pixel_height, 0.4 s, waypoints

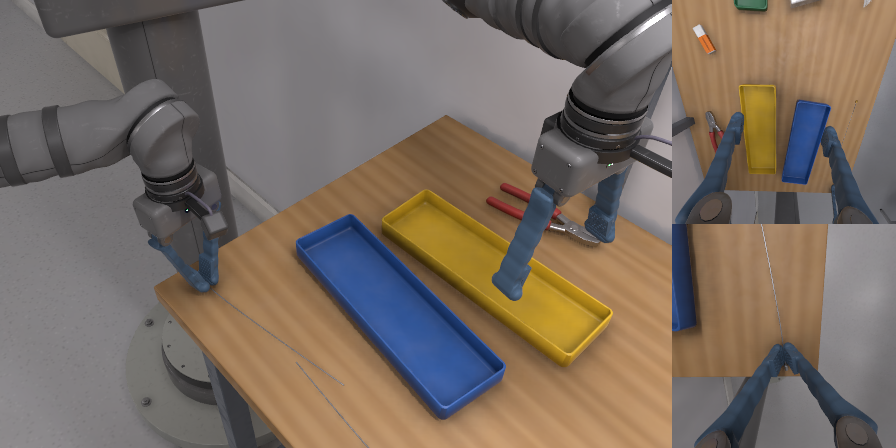R -194 679 576, 6 100 -6, -65 0 -76, 0. L 218 498 449, 0 100 0, -83 0 -55, 120. Camera 691, -1 71 71, 100 2 0

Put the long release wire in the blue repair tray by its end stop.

R176252012501504501520 L555253194500500500500
